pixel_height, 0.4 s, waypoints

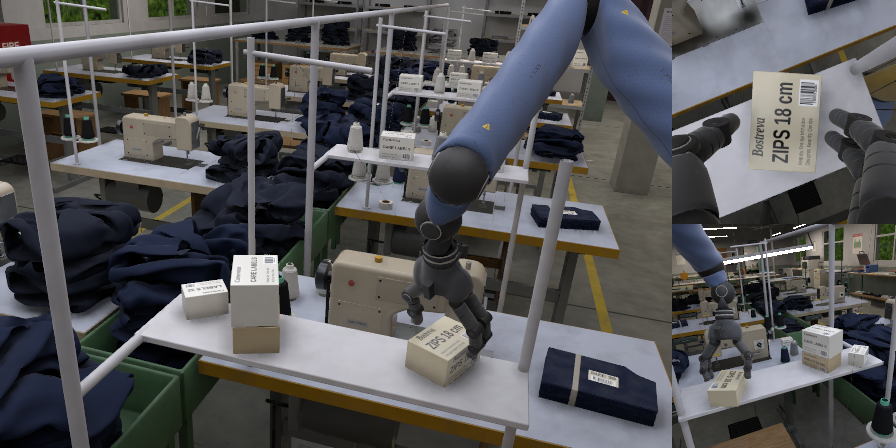R 238 592 937, 20 95 24, 74 1 -67, 108, tips 0 -66 177, 15 64 178, -15 64 178. Camera 670, 2 38 92, 100 -5 0

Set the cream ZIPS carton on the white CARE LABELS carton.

R442345041499500500501t500500500i500500500m500500500
